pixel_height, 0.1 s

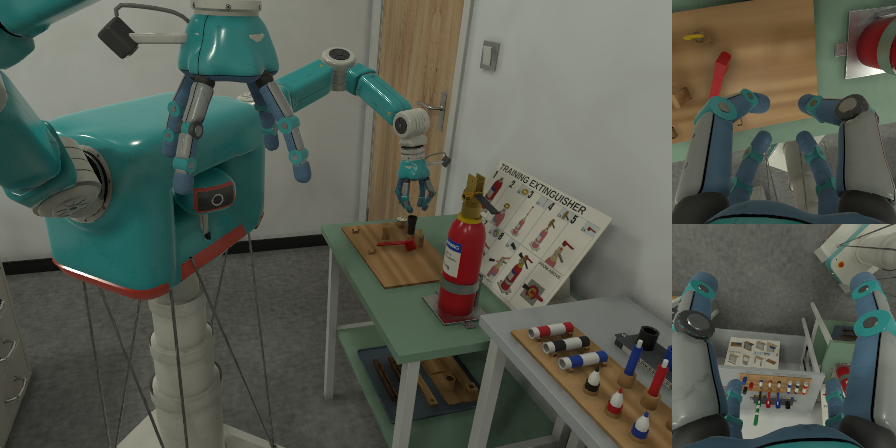R -91 145 454, 0 100 0, 39 0 92, 126, tips 0 -73 123, 72 0 123, 0 72 123, -72 0 123. L 228 493 1203, 14 99 -10, 80 -17 -58, 38, tips 0 25 123, 25 0 123, 0 -26 123, -26 0 123. Base. Camera 683, 2 42 91, 100 -4 0

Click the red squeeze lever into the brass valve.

R232157538500500500500m500500500r500500500 L408213151505518495501t500501500i500500500m500500500r499500500 B500500500
